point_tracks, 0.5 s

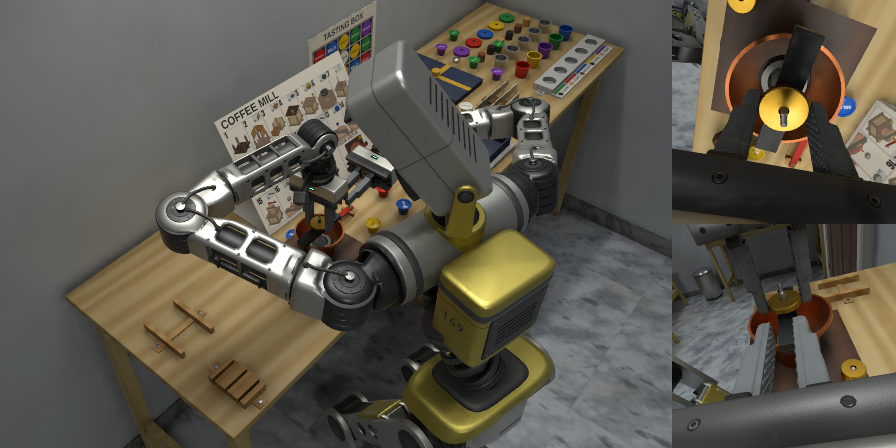R 19 -60 1407, -63 66 -42, -77 -44 46, 17. L -34 -7 1368, 0 71 70, -82 -39 40, 39. Base. Camera 1140, 0 -71 -70
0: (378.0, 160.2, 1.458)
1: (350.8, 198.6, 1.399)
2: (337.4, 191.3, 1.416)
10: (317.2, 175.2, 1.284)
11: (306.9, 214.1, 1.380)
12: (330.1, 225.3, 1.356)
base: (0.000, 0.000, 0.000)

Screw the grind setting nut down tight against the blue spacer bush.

0: (377.9, 160.2, 1.458)
1: (350.7, 198.6, 1.399)
2: (337.3, 191.3, 1.416)
10: (317.4, 175.1, 1.284)
11: (302.7, 213.9, 1.380)
12: (334.3, 225.3, 1.356)
